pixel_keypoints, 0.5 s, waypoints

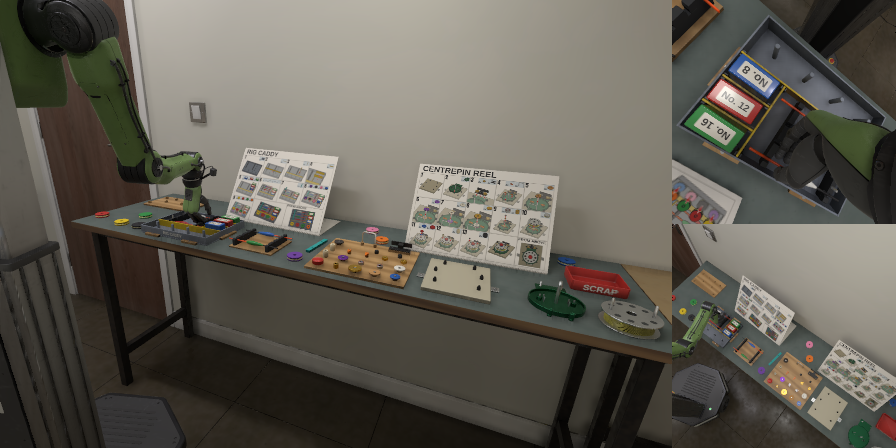R -488 -31 1355, 20 48 85, -34 85 -40, 11, tips 14 33 124, 24 59 126, 6 60 126, -10 41 60. Base. Camera 455, 3 -95 -32

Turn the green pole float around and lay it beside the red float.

R349446484373468479366481479t500500500i500503500m500501500r500500505 B500500500
